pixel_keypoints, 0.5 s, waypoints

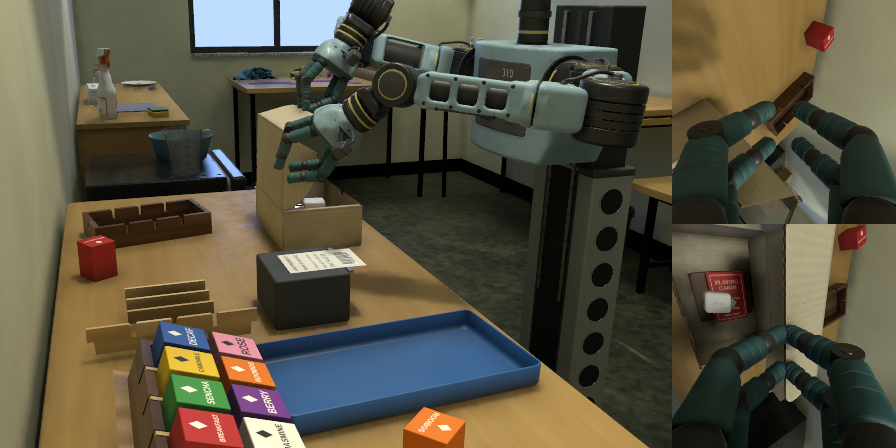R -54 -228 1338, -55 83 7, -77 -47 -43, 0, tips 18 -2 131, 19 6 131, -19 5 131, -19 -4 131. L -77 -98 1139, -78 51 37, -63 -65 -43, 14, tips 19 15 131, 19 -15 131, -19 -15 131, -19 15 131. Base. Camera 1234, 1 -95 -30

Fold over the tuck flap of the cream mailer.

R506305519464372509458361509t500503498i500494497m500494497r500505497 L509348500444397499460421501t500502500i500500500m500500500r500500500 B500500500
